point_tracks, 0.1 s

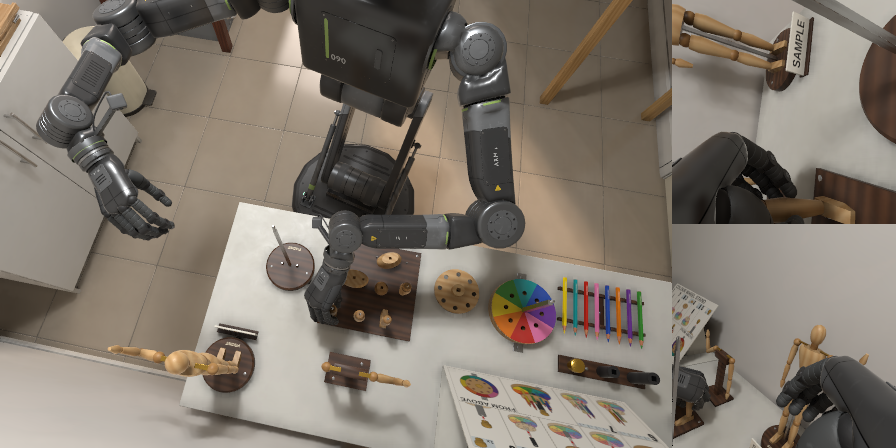R -321 -21 770, 53 45 71, 27 71 -65, 50, tips 15 14 125, 21 79 126, 4 80 125, -12 80 122, -27 82 109. L -11 198 957, 31 65 69, 78 -59 21, 15, tips 16 -32 124, 21 -61 125, 4 -62 125, -12 -58 122, -28 -60 109. Base. Camera 1033, 0 -33 -94
0: (104.7, 178.2, 0.684)
1: (164.4, 199.6, 0.792)
2: (164.3, 225.3, 0.747)
3: (0.015, 0.014, 0.125)
4: (0.021, 0.079, 0.126)
5: (0.004, 0.080, 0.125)
6: (-0.012, 0.080, 0.122)
7: (-0.027, 0.082, 0.109)
10: (312.6, 278.7, 0.874)
11: (336.2, 302.8, 0.961)
12: (324.5, 312.3, 0.953)
13: (0.016, -0.032, 0.124)
14: (0.021, -0.061, 0.125)
15: (0.004, -0.062, 0.125)
16: (-0.012, -0.058, 0.122)
17: (-0.028, -0.060, 0.109)
base: (0.000, 0.000, 0.000)

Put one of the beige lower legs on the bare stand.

0: (104.8, 178.2, 0.684)
1: (164.5, 199.6, 0.792)
2: (164.4, 225.4, 0.747)
5: (0.004, 0.080, 0.126)
10: (312.6, 278.3, 0.872)
11: (333.7, 304.4, 0.957)
12: (327.0, 309.9, 0.953)
13: (0.015, -0.035, 0.122)
14: (0.021, -0.060, 0.124)
15: (0.004, -0.061, 0.124)
16: (-0.012, -0.057, 0.122)
17: (-0.028, -0.059, 0.109)
